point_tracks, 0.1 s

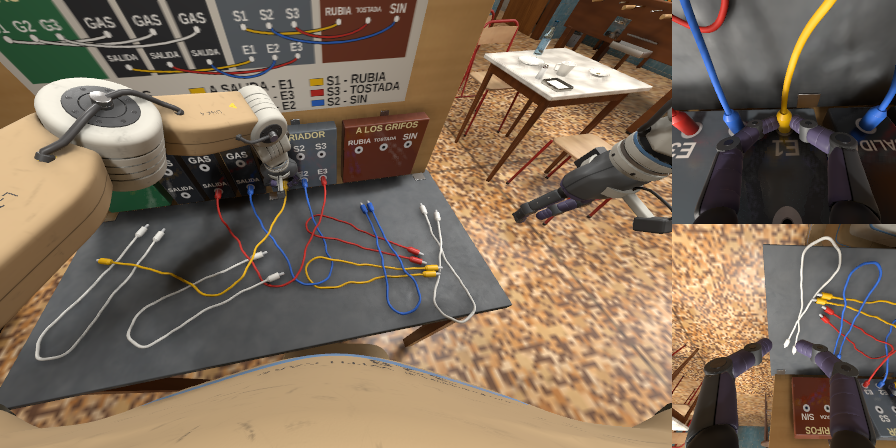R 365 -15 414, -3 41 91, -99 14 -10, 27, tips 0 -22 146, 0 22 146. L -156 -119 686, -8 20 98, -98 16 -12, 9, tips 0 14 145, 0 -12 144. Base. Head 0 54. Camera 567, 0 -59 -81
0: (606.8, 175.5, 0.304)
1: (544.2, 213.0, 0.416)
2: (521.3, 216.4, 0.411)
3: (0.000, -0.022, 0.146)
4: (0.000, 0.022, 0.146)
10: (277.7, 166.3, 0.568)
11: (279.4, 184.6, 0.684)
12: (289.0, 183.3, 0.687)
13: (0.000, 0.014, 0.145)
14: (0.000, -0.012, 0.144)
base: (0.000, 0.000, 0.000)
head: (-0.001, 0.944)

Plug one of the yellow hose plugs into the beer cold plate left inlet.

0: (606.7, 175.4, 0.304)
1: (544.2, 212.9, 0.416)
2: (521.2, 216.3, 0.411)
10: (277.4, 165.0, 0.570)
11: (280.7, 182.8, 0.686)
12: (287.3, 181.9, 0.688)
13: (0.000, -0.007, 0.134)
14: (0.000, 0.016, 0.128)
head: (-0.002, 0.942)
